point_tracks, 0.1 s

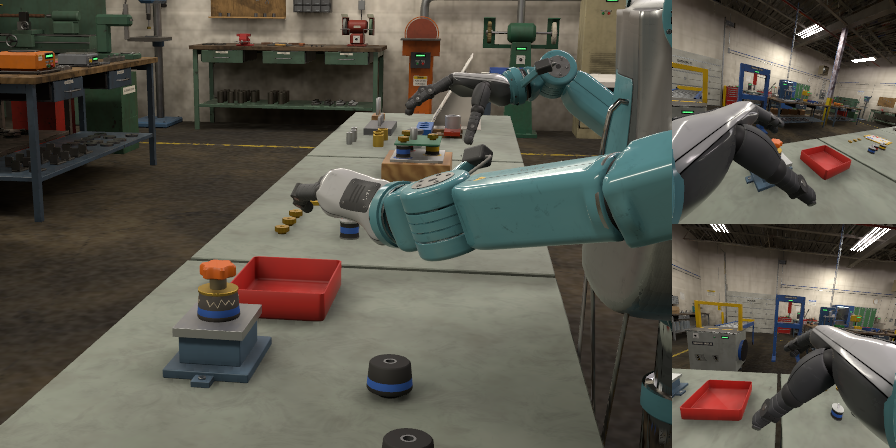R 176 -173 1587, -60 74 -30, -79 -50 34, 96, tips 15 -12 123, 21 106 124, 4 106 125. L 24 -7 1062, 7 29 95, 90 41 -18, 96, tips 15 12 123, 21 -106 124, 4 -106 125. Base. Camera 459, 1 -97 -23
0: (478.6, 71.4, 1.623)
1: (468.0, 136.8, 1.567)
2: (411.0, 104.8, 1.607)
3: (0.015, -0.012, 0.123)
4: (0.021, 0.106, 0.124)
5: (0.004, 0.106, 0.125)
10: (350.9, 181.3, 0.948)
11: (402.8, 237.5, 1.051)
12: (310.6, 196.0, 1.073)
13: (0.015, 0.012, 0.123)
14: (0.021, -0.106, 0.124)
15: (0.004, -0.106, 0.125)
base: (0.000, 0.000, 0.000)

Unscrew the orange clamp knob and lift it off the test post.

0: (478.4, 74.4, 1.624)
1: (467.9, 139.8, 1.568)
2: (410.9, 107.7, 1.608)
10: (350.9, 186.2, 0.949)
11: (402.7, 241.8, 1.053)
12: (310.6, 200.3, 1.074)
